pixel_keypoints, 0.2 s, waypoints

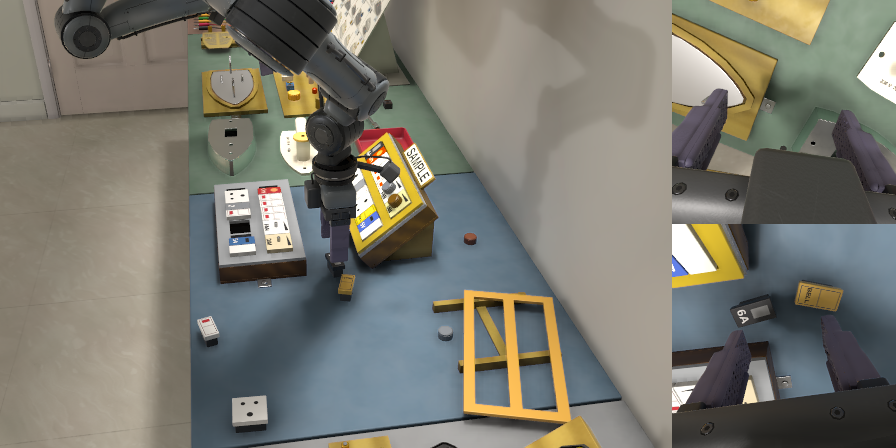R -3 30 1264, -1 84 54, 21 53 -82, 62. L -175 -380 1776, 6 75 66, 35 60 -71, 94. Base. Camera 789, 0 -84 -54

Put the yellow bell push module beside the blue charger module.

R509449489508523491507566489 L417181500 B500500500
